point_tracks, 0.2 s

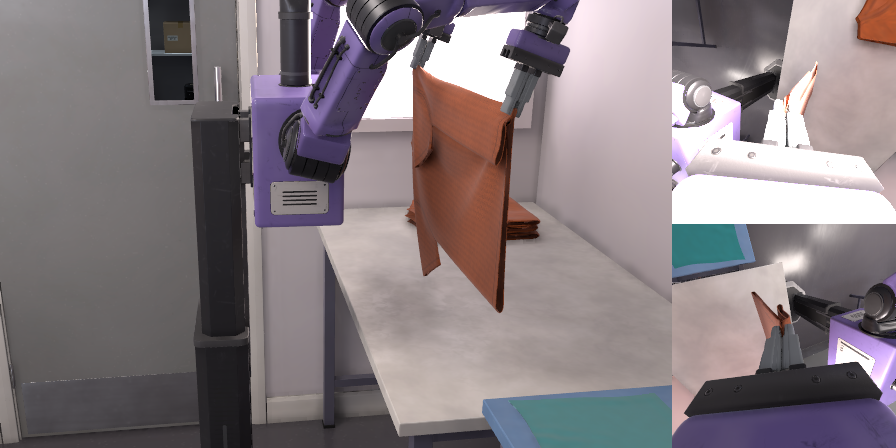R 297 -196 1283, -34 91 24, -93 -28 -24, 5. L 201 -391 1872, -34 90 25, 93 28 25, 6. Base. Camera 744, 1 -95 -31
0: (539.9, 38.1, 1.254)
1: (517.7, 109.4, 1.286)
2: (504.5, 104.6, 1.280)
10: (435.0, 16.4, 1.842)
11: (421.4, 65.7, 1.875)
12: (411.7, 62.1, 1.869)
base: (0.000, 0.000, 0.000)

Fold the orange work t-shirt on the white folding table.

0: (540.8, 38.2, 1.254)
1: (519.0, 109.6, 1.286)
2: (504.9, 104.5, 1.280)
10: (436.2, 16.4, 1.842)
11: (422.8, 65.8, 1.876)
12: (412.7, 62.0, 1.869)
